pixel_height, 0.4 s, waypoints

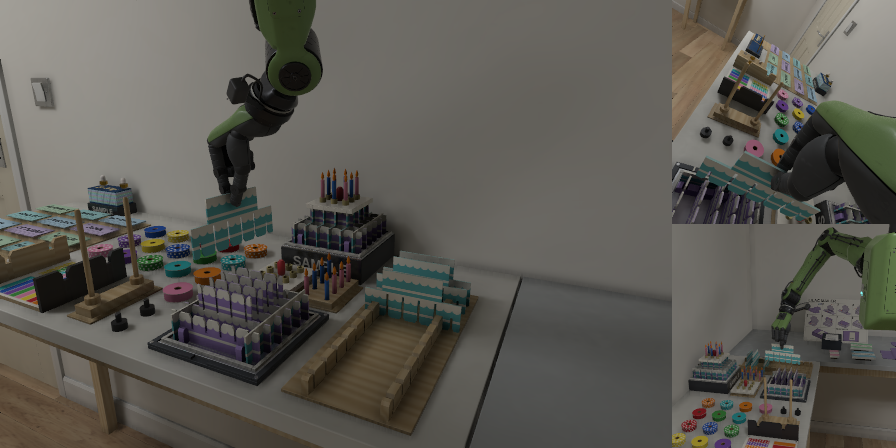R -152 159 661, -7 100 5, -74 -9 66, 0, tips 15 40 124, 17 53 126, 7 43 67, -10 41 59. Base. Camera 367, 0 29 96, 100 0 0

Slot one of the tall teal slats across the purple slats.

R213190215502483503500t501507498i501494498m500500500r500500500 B500500500
